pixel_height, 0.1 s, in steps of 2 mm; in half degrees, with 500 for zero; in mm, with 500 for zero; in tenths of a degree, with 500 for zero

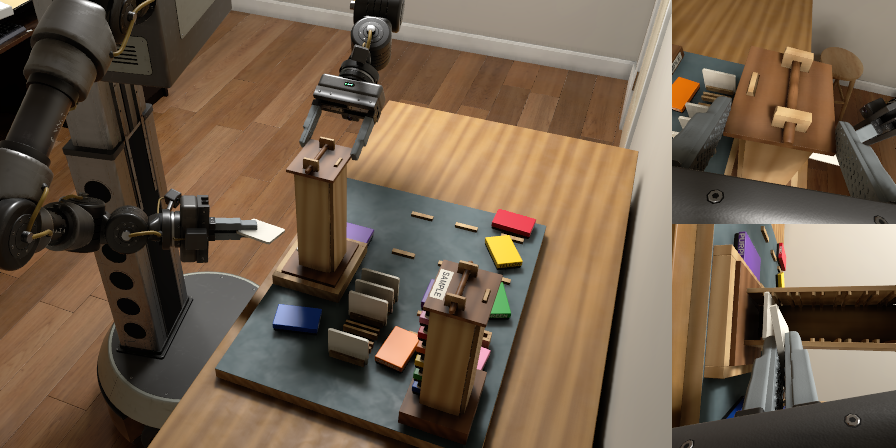R -153 823 971, 97 15 18, 11 -97 20, 4. L -10 667 1001, -34 47 -81, -92 0 39, 81. Base. Camera 1756, 0 64 77, 100 0 0

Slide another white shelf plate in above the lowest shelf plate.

R266221465517494491496 L330145545500500500490
